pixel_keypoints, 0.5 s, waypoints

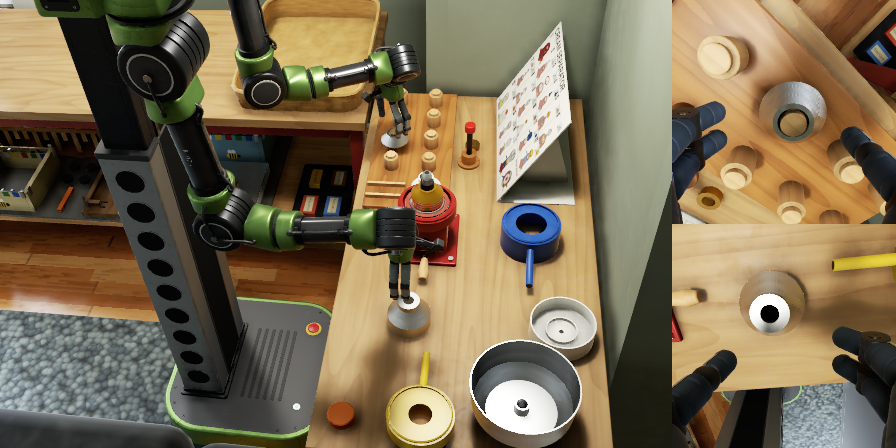R 139 112 1659, 9 69 72, -16 72 -67, 71, tips 0 -45 145, 12 44 146, -12 44 146. L 149 -273 2127, 9 71 70, -47 -59 66, 86, tips 0 52 146, 12 -51 147, -12 -51 147. Base. Camera 2190, -9 -69 -72

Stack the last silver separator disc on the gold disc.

R564520500567552501563606499t500500500i500500500m500500500 L554288506544328507569359506t500501500i500499500m500500500 B500500500
